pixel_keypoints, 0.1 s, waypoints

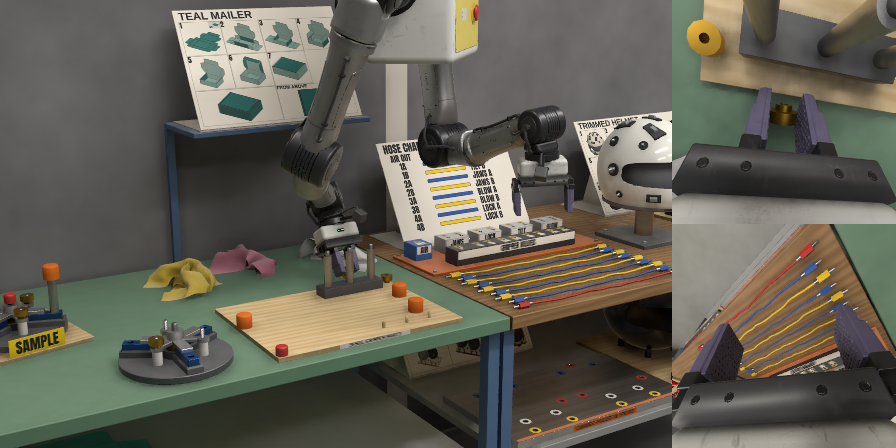R 431 -36 1926, 7 96 27, -100 6 6, 94. L 24 104 2140, 28 93 -23, -87 14 -48, 26. Base. Camera 672, -2 -97 -25

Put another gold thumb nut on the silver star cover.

R703389500 L495488499506560502513559496 B500500500
